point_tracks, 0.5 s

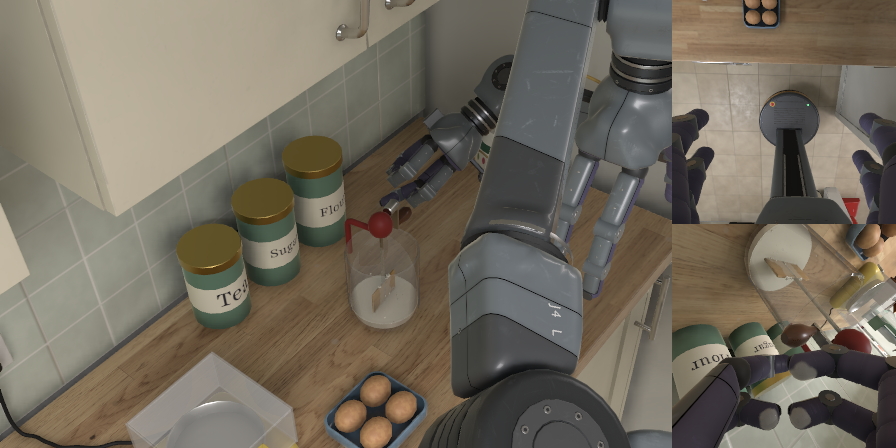R 87 -41 1438, -73 67 17, -4 20 -98, 0, tips 0 0 176, 22 14 130, -22 13 130, -22 -13 130. L 286 2 907, 7 75 66, 66 -53 53, 151, tips 22 88 176, 22 -88 176, -22 -88 176, -22 88 176. Camera 1093, -7 -75 -66
0: (443.6, 147.4, 1.418)
1: (388.3, 196.7, 1.448)
2: (388.5, 198.8, 1.429)
3: (0.000, 0.000, 0.176)
4: (0.022, 0.014, 0.130)
5: (-0.022, 0.013, 0.130)
6: (-0.022, -0.013, 0.130)
10: (632.5, 128.7, 0.828)
11: (653.6, 182.0, 0.953)
12: (571.8, 271.7, 0.862)
13: (0.022, 0.088, 0.176)
14: (0.022, -0.088, 0.176)
15: (-0.022, -0.088, 0.176)
16: (-0.022, 0.088, 0.176)

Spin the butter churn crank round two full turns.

0: (472.7, 163.7, 1.405)
1: (416.1, 213.0, 1.435)
2: (416.8, 215.4, 1.415)
4: (0.022, 0.013, 0.130)
6: (-0.022, -0.014, 0.130)
10: (633.1, 128.6, 0.828)
11: (654.0, 181.9, 0.953)
12: (572.3, 271.6, 0.861)
